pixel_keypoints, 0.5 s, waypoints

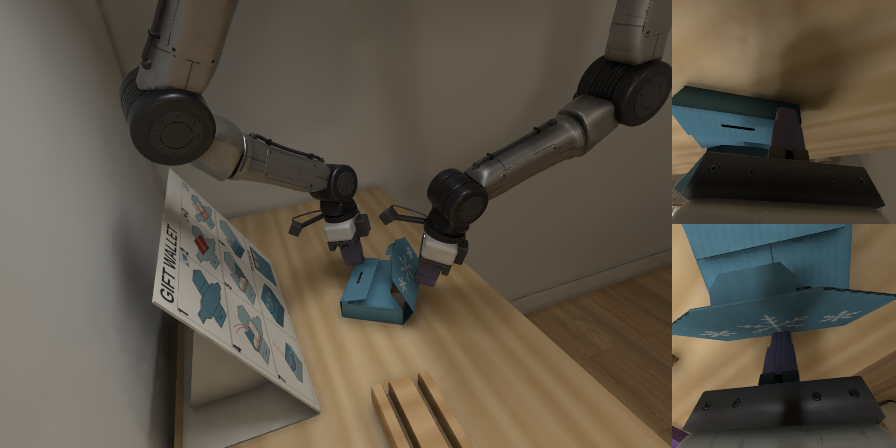R 167 99 735, -17 82 54, 26 -50 83, 0. L 38 71 826, 26 86 44, 26 -50 83, 0. Base. Camera 516, -9 -87 -49

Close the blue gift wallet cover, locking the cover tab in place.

R599506513577588510578577516 L503476500519547500517555500 B500500500
